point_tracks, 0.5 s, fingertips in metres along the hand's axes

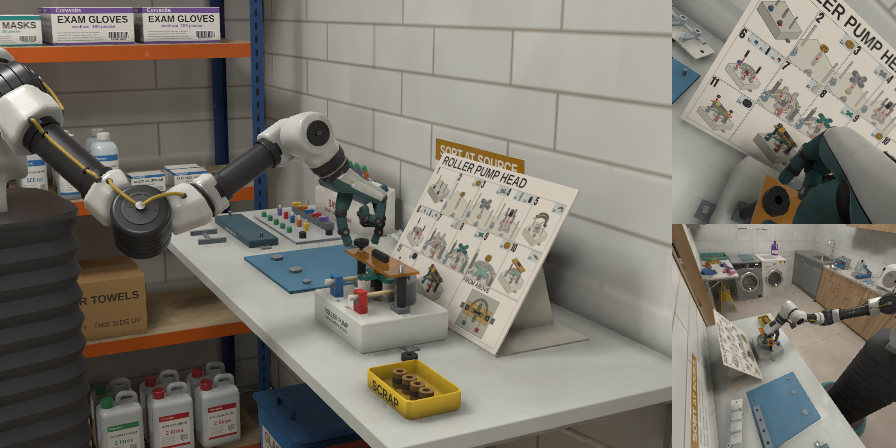R 47 25 1603, 0 97 24, 95 -8 31, 22, tips 15 21 124, 15 73 126, 7 43 72, -10 41 61, -22 40 56. Base. Camera 554, 0 -97 -24
0: (361.2, 171.5, 1.574)
1: (349.8, 237.9, 1.597)
2: (371.7, 235.9, 1.610)
3 thumb: (0.015, 0.021, 0.124)
4 index: (0.015, 0.073, 0.126)
5 middle: (0.007, 0.043, 0.072)
6 ring: (-0.010, 0.041, 0.061)
7 little: (-0.022, 0.040, 0.056)
base: (0.000, 0.000, 0.000)

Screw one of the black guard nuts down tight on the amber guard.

0: (342.1, 173.5, 1.553)
1: (330.5, 240.5, 1.577)
2: (353.3, 239.0, 1.587)
4 index: (0.015, 0.072, 0.126)
5 middle: (0.006, 0.043, 0.074)
6 ring: (-0.010, 0.041, 0.065)
7 little: (-0.022, 0.041, 0.058)
